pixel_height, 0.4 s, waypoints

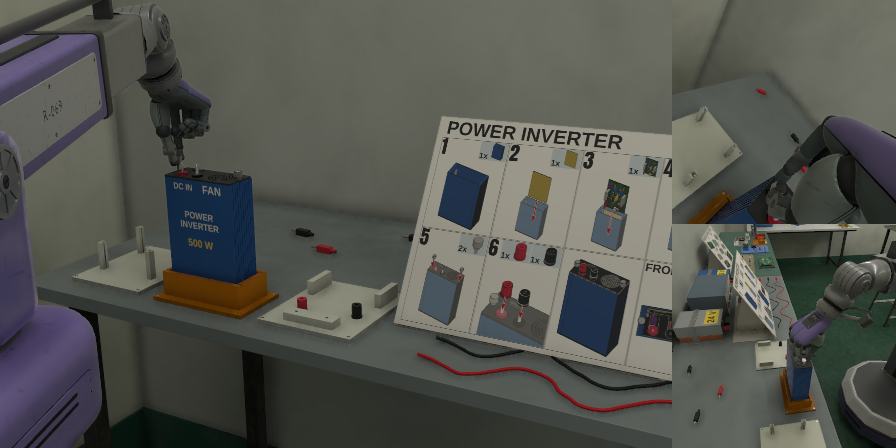R -254 314 1397, 1 100 0, 27 0 96, 0, tips 15 38 122, 16 62 122, 7 33 75, -8 29 69, -17 31 61. Base. Camera 535, -1 29 96, 100 2 0

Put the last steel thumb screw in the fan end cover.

R176157217t500504499i501496499m500500500r500500498l501500501
